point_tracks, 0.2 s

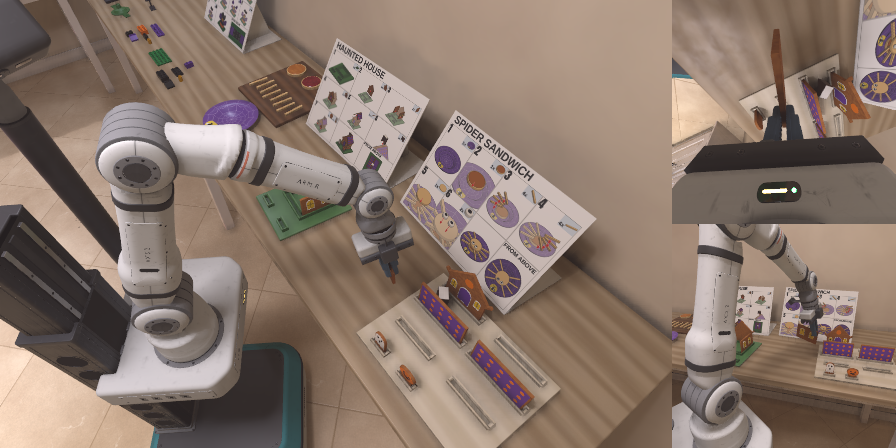R 118 97 890, 26 68 69, 93 -36 1, 6. Base. Camera 912, -5 -62 -78
0: (379.2, 231.2, 0.807)
1: (384.0, 270.5, 0.890)
2: (395.3, 266.0, 0.890)
base: (0.000, 0.000, 0.000)

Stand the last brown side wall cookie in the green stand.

0: (365.2, 216.8, 0.820)
1: (373.2, 251.4, 0.911)
2: (382.0, 248.8, 0.908)
